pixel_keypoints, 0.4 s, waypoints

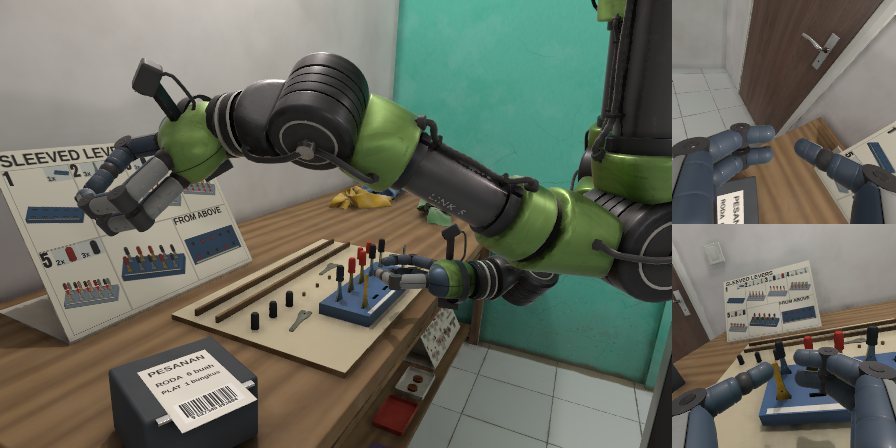R 69 75 756, -92 -8 39, 39 -12 91, 19, tips 0 -18 130, 12 18 130, -12 17 131. L -233 -21 432, -86 50 -6, -38 -56 74, 19, tips 0 19 130, 12 -17 130, -12 -17 130. Base. Camera 364, 4 -96 -27

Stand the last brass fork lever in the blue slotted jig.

R606503546536516569544526554t500500500i500500500m500500500 L364370500252447504251483496t500500500i500499500m500499500 B500500500
